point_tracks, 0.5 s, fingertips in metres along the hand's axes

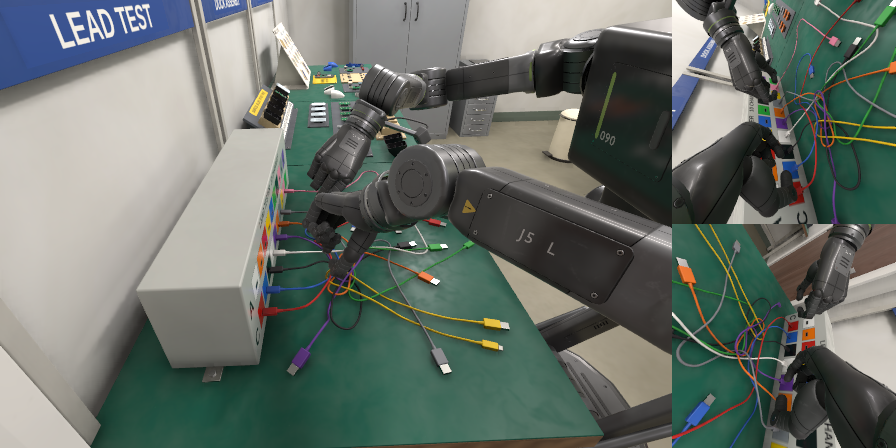R -17 -45 664, -43 65 62, -31 54 -78, 10, tips 17 29 107, 18 65 108, 6 44 74, -10 41 65, -22 39 59. L -15 54 500, -50 77 40, 26 57 -78, 10, tips 17 -29 106, 18 -65 108, 6 -43 74, -10 -40 66, -21 -39 60. Base. Camera 431, -2 -83 -56
0: (355.7, 149.3, 0.589)
1: (328.7, 195.3, 0.676)
2: (323.5, 203.1, 0.652)
3 thumb: (0.017, 0.029, 0.107)
4 index: (0.018, 0.065, 0.108)
5 middle: (0.006, 0.044, 0.074)
6 ring: (-0.010, 0.041, 0.065)
7 little: (-0.022, 0.039, 0.059)
10: (369.3, 192.9, 0.453)
11: (326.8, 267.5, 0.489)
12: (321.9, 254.0, 0.512)
13 thumb: (0.017, -0.029, 0.106)
14 index: (0.018, -0.065, 0.108)
15 middle: (0.006, -0.043, 0.074)
16 ring: (-0.010, -0.040, 0.066)
17 little: (-0.021, -0.039, 0.060)
base: (0.000, 0.000, 0.000)

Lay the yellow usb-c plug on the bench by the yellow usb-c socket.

0: (355.6, 149.4, 0.590)
1: (328.7, 195.3, 0.676)
2: (323.5, 203.1, 0.652)
4 index: (0.017, 0.065, 0.107)
5 middle: (0.007, 0.043, 0.074)
6 ring: (-0.010, 0.041, 0.066)
7 little: (-0.021, 0.039, 0.059)
10: (368.7, 195.7, 0.448)
11: (331.8, 274.2, 0.483)
12: (326.0, 260.9, 0.507)
14 index: (0.018, -0.064, 0.108)
15 middle: (0.006, -0.044, 0.075)
16 ring: (-0.010, -0.041, 0.066)
